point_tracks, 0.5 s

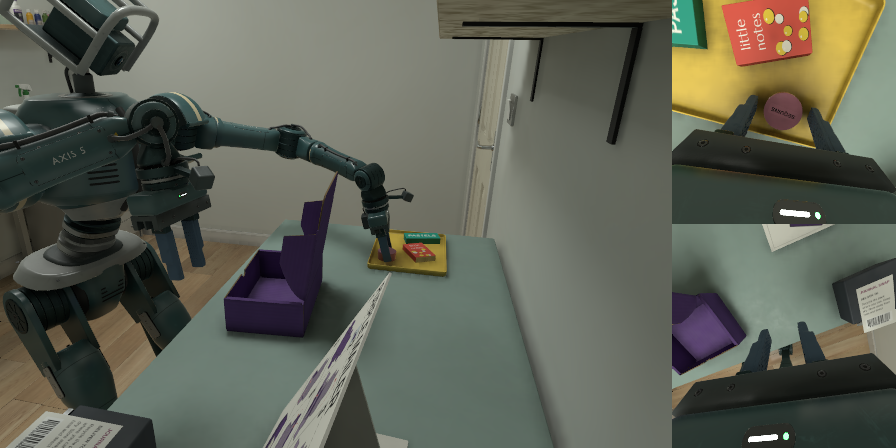R -221 61 677, 14 95 28, -39 31 -87, 38. L 137 72 1223, 25 91 32, -12 36 -92, 70. Base. Camera 523, 2 -94 -35
0: (166.1, 185.4, 0.643)
1: (198.6, 256.7, 0.702)
2: (172.2, 272.2, 0.652)
10: (376.3, 208.4, 1.185)
11: (385.9, 257.0, 1.181)
12: (386.5, 243.0, 1.265)
base: (0.000, 0.000, 0.000)

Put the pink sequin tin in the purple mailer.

0: (166.2, 185.4, 0.643)
1: (198.7, 256.7, 0.702)
2: (172.3, 272.2, 0.652)
10: (376.1, 210.6, 1.186)
11: (385.8, 258.7, 1.186)
12: (386.4, 245.4, 1.265)
